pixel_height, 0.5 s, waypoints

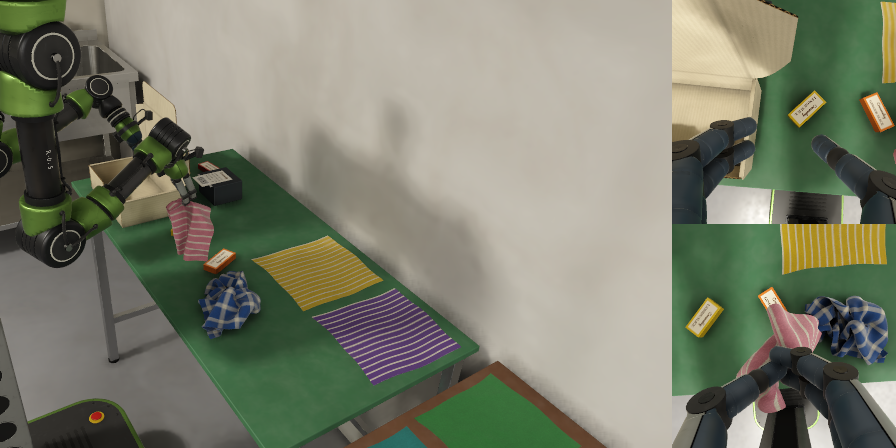R -323 810 1402, 24 95 18, 60 0 -80, 0, tips 0 -6 141, 12 -4 144, -12 2 146. L -482 819 1632, 37 88 28, 60 0 -80, 49, tips 0 34 145, 12 -32 146, -12 -33 147. Base. Camera 1071, 4 52 85, 100 -9 0

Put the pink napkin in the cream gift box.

R186197261t500520488i500485491m500480488 L149158252500500500501t500500500i500500500m500500500 B498650500
